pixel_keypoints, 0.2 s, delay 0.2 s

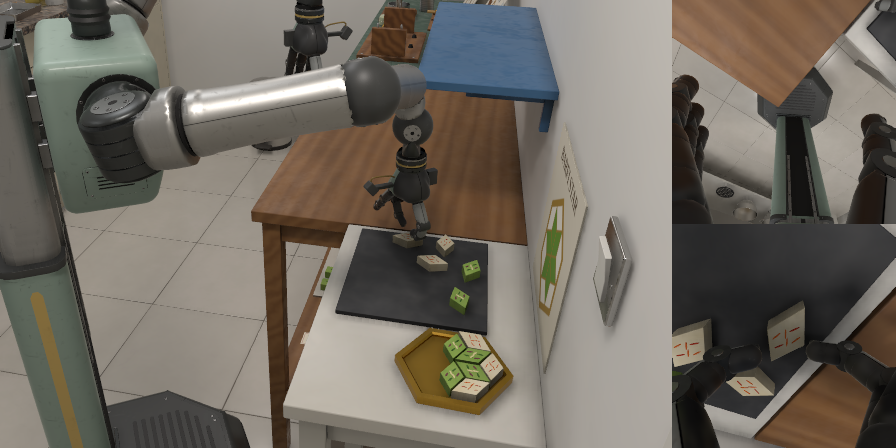R 150 14 1328, 2 85 52, -38 -47 79, 33, tips 0 -26 129, 23 103 129, 0 24 131, -23 102 129. L -57 -286 1375, -2 86 52, 37 49 -79, 126, tips 0 76 145, 23 -74 147, 0 -74 147, -23 -74 147. Base. Camera 741, 2 -86 -52

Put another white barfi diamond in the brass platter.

R572437506577524503564504507t500500500i500499500m500500500r500500500 L473216499 B500500500
